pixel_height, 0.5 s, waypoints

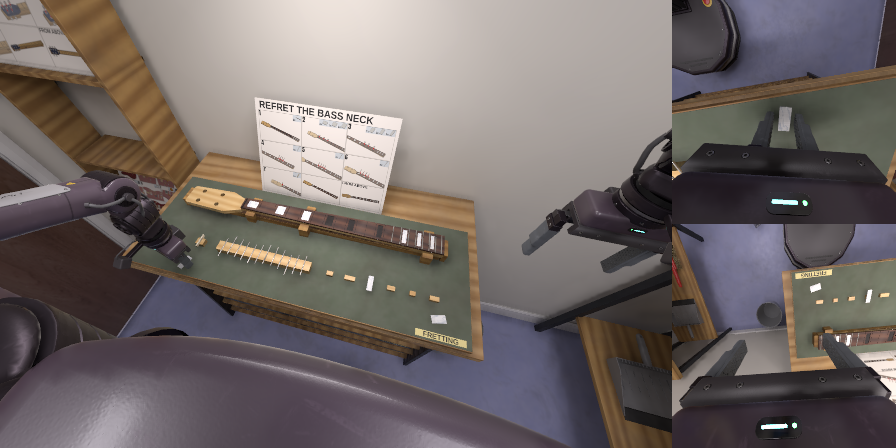R 380 371 201, 0 100 0, -96 0 27, 110. L -429 648 333, 0 100 0, -87 0 49, 29. Base. Head 16 54. Camera 675, 0 82 58, 100 0 0

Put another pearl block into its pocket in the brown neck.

R569254304500500500500 L182259029500500500472 B500500500
